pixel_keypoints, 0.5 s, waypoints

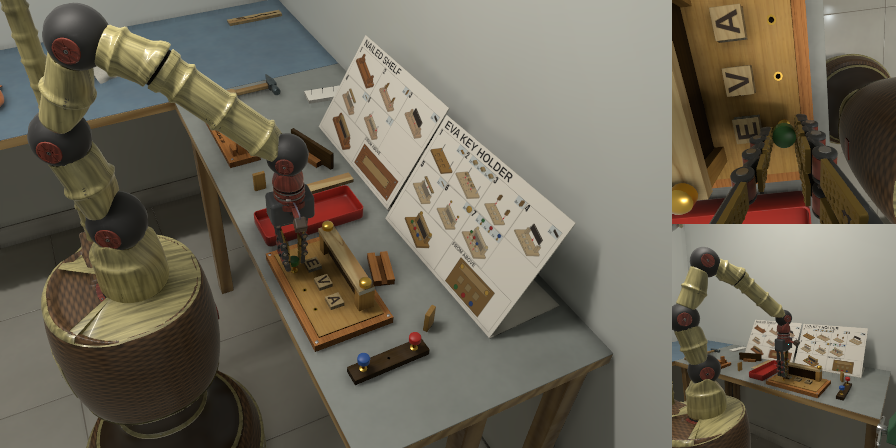R -94 72 1400, 0 74 68, -94 24 -26, 23. Base. Camera 1073, 0 -74 -68

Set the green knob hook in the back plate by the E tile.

R454488500460551492454543508 B500500500
